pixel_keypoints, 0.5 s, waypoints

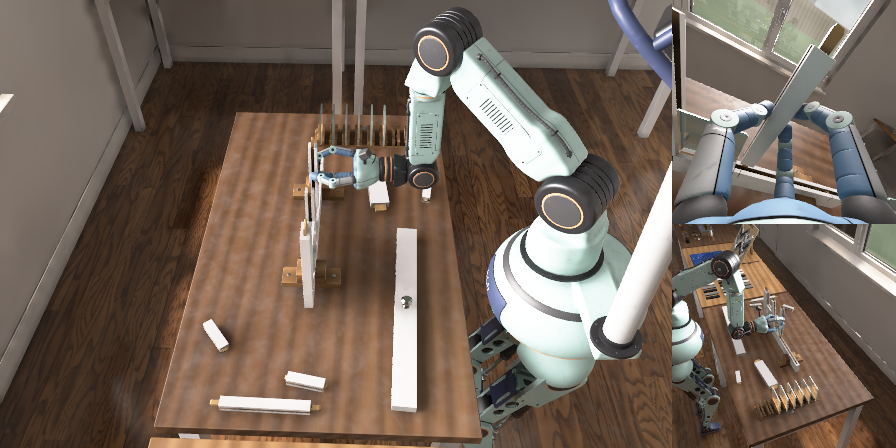R -47 -128 1360, -100 1 3, 2 -68 73, 22, tips 0 -21 148, 14 10 146, -15 10 147. Base. Camera 1097, 0 -69 -72

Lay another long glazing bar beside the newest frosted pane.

R530424495479431499480420491t500515494i495490496m505490496
